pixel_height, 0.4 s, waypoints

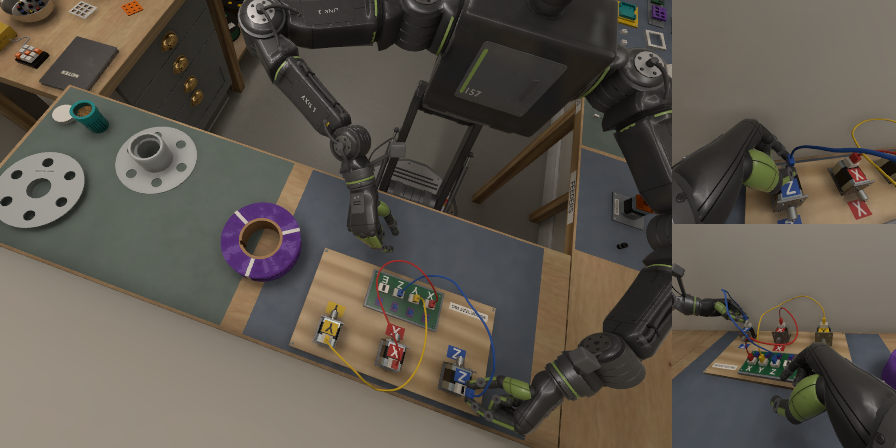R 163 625 197, 66 69 -29, -37 -4 -93, 14, tips 14 26 124, 15 67 125, 6 44 74, -10 40 66, -21 39 60. L 297 623 -101, -71 69 17, 24 1 97, 3, tips 16 -34 124, 16 -59 126, 7 -45 63, -10 -43 56, -22 -42 51. Base. Camera 717, 6 94 34, 100 -7 0

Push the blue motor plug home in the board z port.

R391238093500500500499t500500500i500500500m500500500r500500500l499500499 L472392093500499501497t502489497i502512496r500500500l501501500 B500500500
